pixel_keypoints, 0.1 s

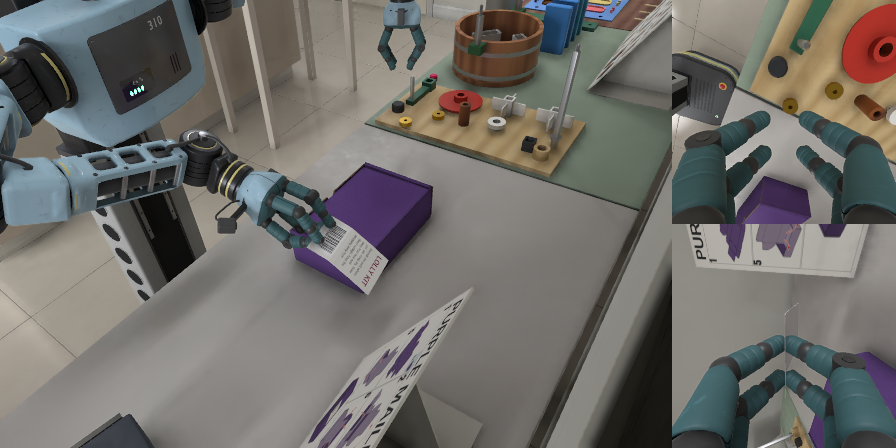R -23 10 751, 86 51 -11, -25 60 76, 0, tips 19 -4 130, 19 7 130, -19 7 130, -19 -4 131. L 153 -378 1174, 6 82 57, 99 4 -17, 24, tips 19 20 131, 19 -20 131, -19 -20 131, -19 20 131. Base. Camera 1486, -8 -73 -67

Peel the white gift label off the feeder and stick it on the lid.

R433405581494456573492467572t500513493i500482490m500482491r500522487 L565175500573256501557257500t500499501i500500500m500500500r500500500 B500500500
